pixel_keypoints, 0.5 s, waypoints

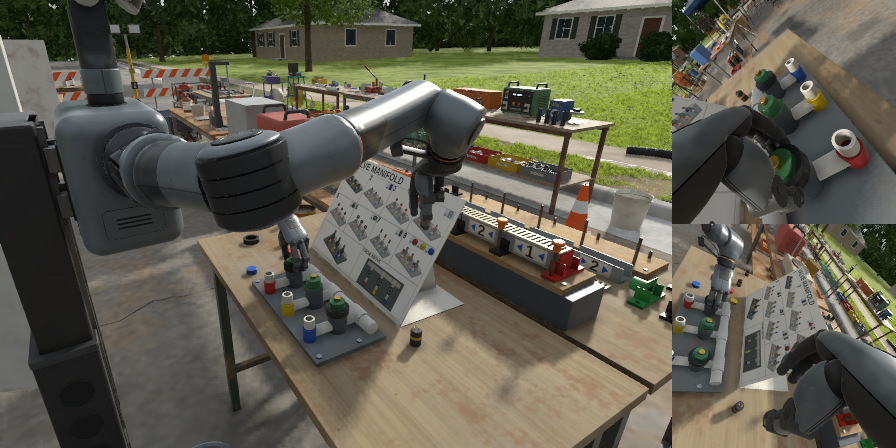R 165 -17 799, 0 92 39, 1 -39 92, 46, tips 17 16 124, 26 78 125, 6 78 125, -13 40 67. L -128 113 1220, 1 92 40, -60 -31 74, 51, tips 16 -15 124, 27 -82 125, 6 -83 125, -13 -41 59. Base. Camera 665, 0 -92 -39

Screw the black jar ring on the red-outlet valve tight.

R590393500588496496580475503t500500500i500500500m500500500r500500500 L455498503461548501452561503t504474495i499515498m500514497r500498497 B500500500
